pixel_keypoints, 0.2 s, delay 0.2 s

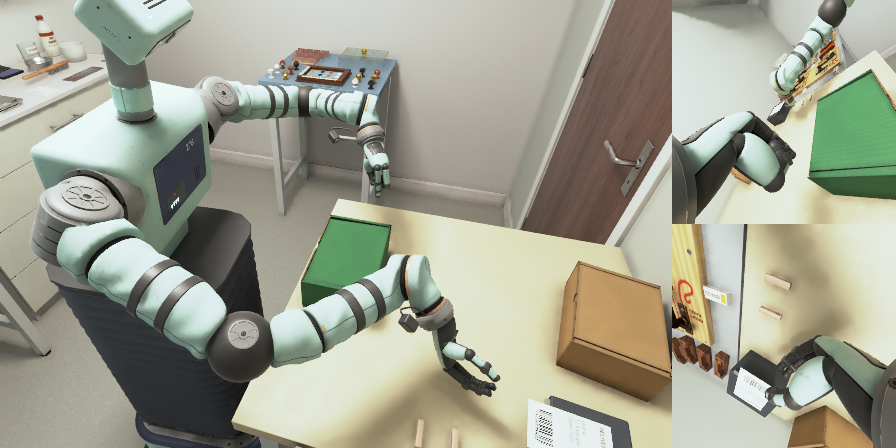R 240 248 616, 73 44 -53, -1 77 63, 24, tips 13 21 104, 17 58 105, 4 58 106. L 97 -71 902, 9 92 38, -33 -33 89, 0, tips 18 -37 67, 15 -41 105, 5 -36 62. Base. Camera 677, 1 -77 -63

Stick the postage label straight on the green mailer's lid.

R587684508655741507647764511t500500500i500500500m500500500 L538374500t501499500i500500500m500500501 B500500500
